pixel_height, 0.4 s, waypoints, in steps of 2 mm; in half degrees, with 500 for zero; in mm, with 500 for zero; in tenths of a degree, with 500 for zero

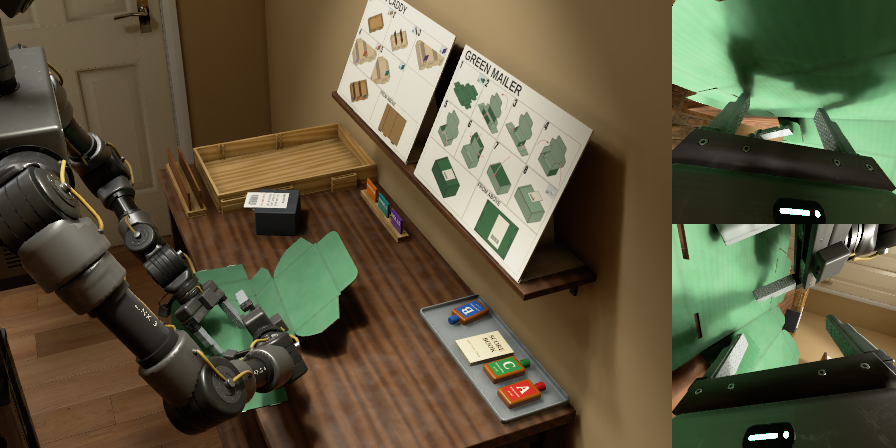R -178 1104 1316, -30 27 91, -48 -87 10, 109. L -242 1170 1327, 64 71 -29, 40 1 91, 89. Base. Camera 1969, 0 55 84, 100 0 0

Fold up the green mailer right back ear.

R246316434500500500501 L229337396499500502501
